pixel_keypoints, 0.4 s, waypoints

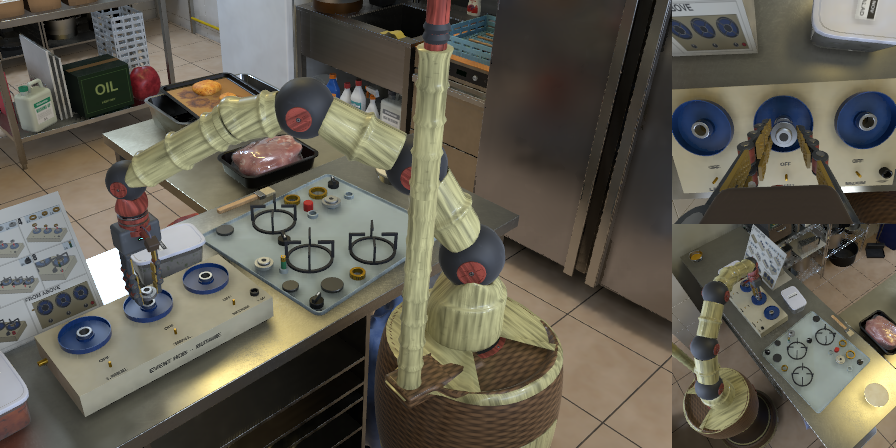R -425 145 1537, -1 84 54, 75 -35 56, 39. Camera 1960, 1 -84 -54

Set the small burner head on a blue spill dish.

R303531502301604504321590501
